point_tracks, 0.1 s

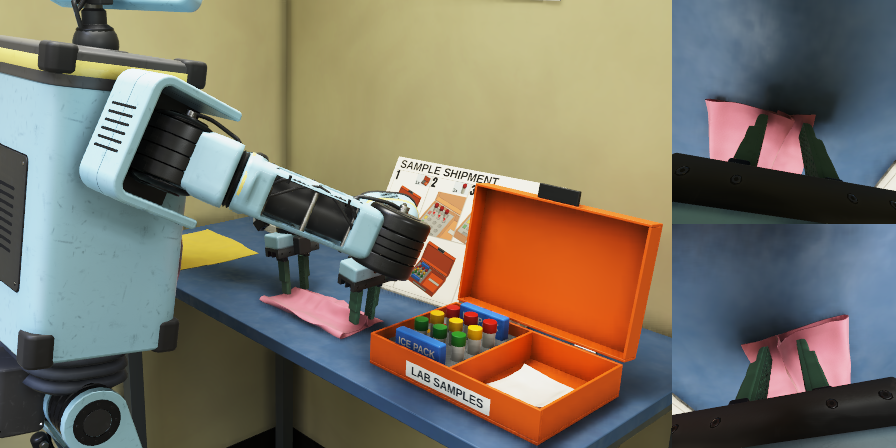R 51 177 1562, -11 92 38, -76 17 -63, 31. L -87 134 1723, 7 98 19, 75 -17 64, 38. Base. Camera 636, 2 -96 -28
0: (368.7, 258.5, 1.516)
1: (370.5, 310.7, 1.578)
2: (351.4, 317.0, 1.546)
10: (290.2, 230.5, 1.700)
11: (304.9, 282.1, 1.741)
12: (283.7, 288.0, 1.704)
base: (0.000, 0.000, 0.000)

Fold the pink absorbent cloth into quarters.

0: (368.6, 258.5, 1.516)
1: (370.4, 310.7, 1.578)
2: (351.4, 317.0, 1.546)
10: (290.4, 229.4, 1.699)
11: (305.1, 281.1, 1.740)
12: (284.0, 287.0, 1.703)
